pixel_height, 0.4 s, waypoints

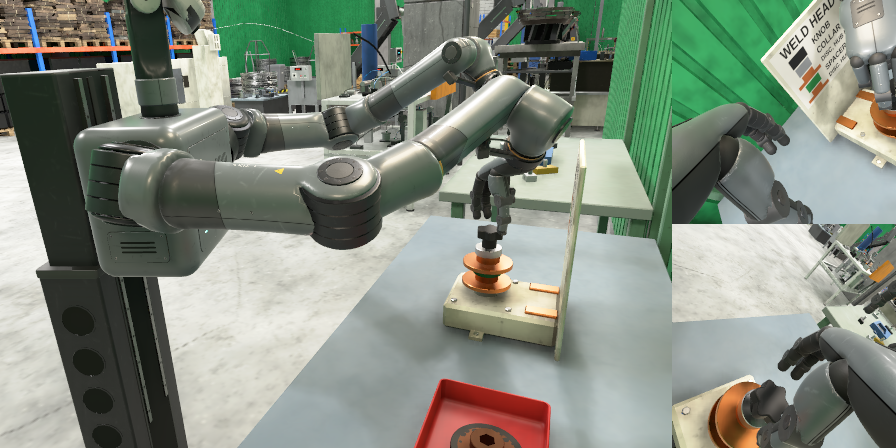R 272 301 833, 1 100 1, -14 -1 99, 65, tips 17 6 123, 27 87 125, 6 88 124, -13 40 67. L 352 219 1026, -1 100 0, -71 -1 70, 71, tips 17 -3 124, 27 -90 125, 6 -90 124, -13 -40 67. Base. Camera 501, -1 34 94, 100 4 0

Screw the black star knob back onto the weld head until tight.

R491221193500501500498t500502500i500499500m500498500r500500500 L504150282500500500501t500500500i500500500m500500500r500500500
